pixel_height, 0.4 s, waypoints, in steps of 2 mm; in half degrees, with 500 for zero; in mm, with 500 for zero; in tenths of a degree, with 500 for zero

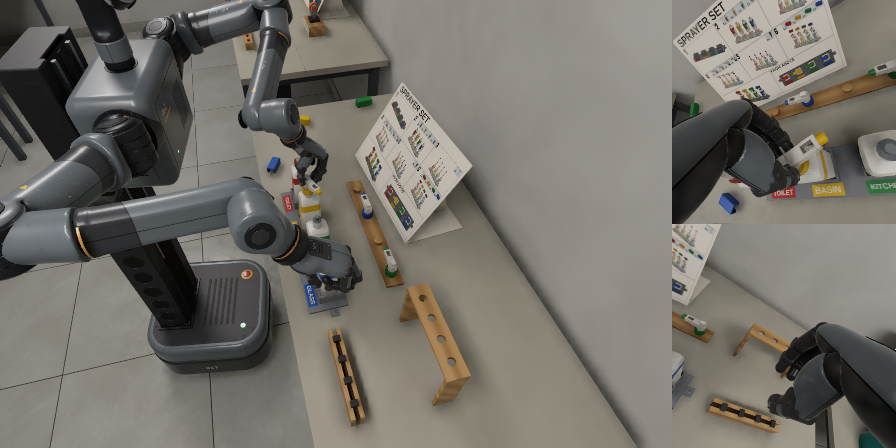R -11 636 402, 0 100 0, 100 0 7, 28, tips 16 24 123, 26 69 124, 6 69 124, -13 40 66. L -73 754 795, -20 97 -15, -77 -25 -58, 18, tips 17 -28 124, 25 -62 125, 6 -62 125, -13 -40 67. Base. Camera 1720, 0 76 65, 100 0 0

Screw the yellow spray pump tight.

R329280542500500500499t500500500i500500500m500500500r500500500 L308178483500515500482t502477492i499511496m500511495r500500497 B500500500
